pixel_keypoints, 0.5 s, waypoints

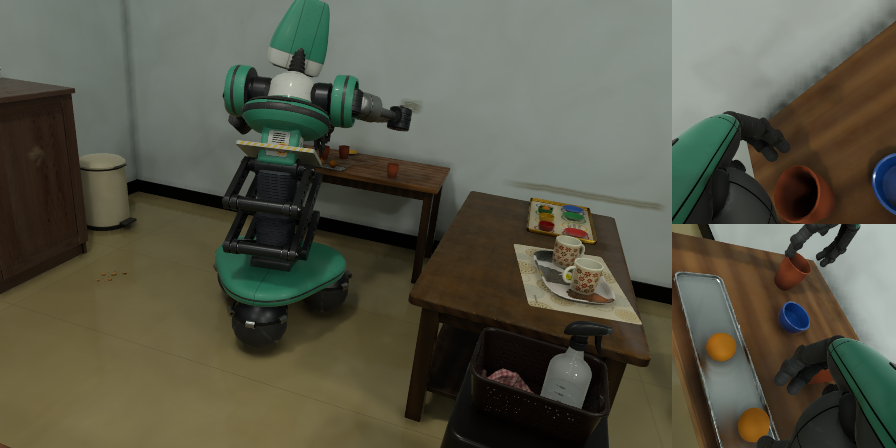R -76 -357 2457, -8 92 38, -34 -38 86, 47, tips 15 16 124, 24 79 125, 6 79 125, -10 40 66, -21 39 60. L -215 -467 2669, -9 92 38, -34 34 -88, 71, tips 15 -4 124, 24 -91 126, 6 -90 125, -10 -41 66, -21 -39 59. Base. Camera 1183, 8 -92 -38

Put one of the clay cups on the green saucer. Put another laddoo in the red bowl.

R484365508484404510481400505t500503500i500495500m500496500r499500500l500500500 L458343508454379510460375505t500495500i500505500m500506500r500501501l500501500 B500500500
